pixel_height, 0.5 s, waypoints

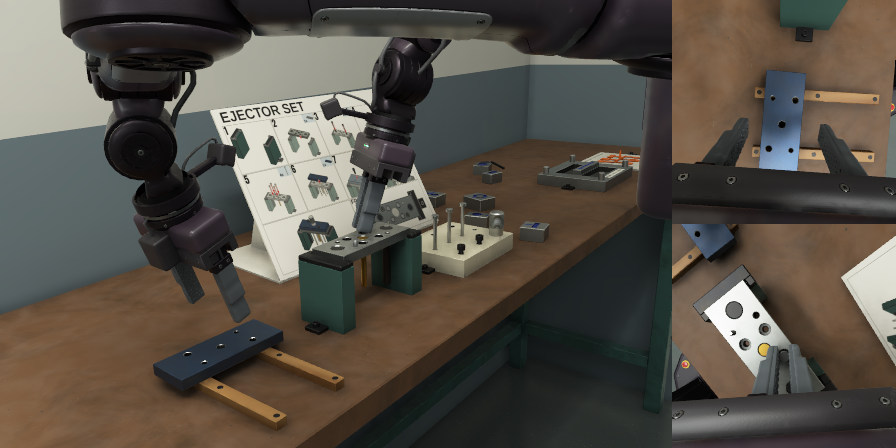R 29 258 864, -29 95 -9, -29 0 96, 10. L -151 288 674, 22 94 25, 74 0 -67, 75. Base. Camera 375, -1 29 96, 100 4 0

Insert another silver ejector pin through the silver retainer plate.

R364208136500500500513 L215299087 B500501500
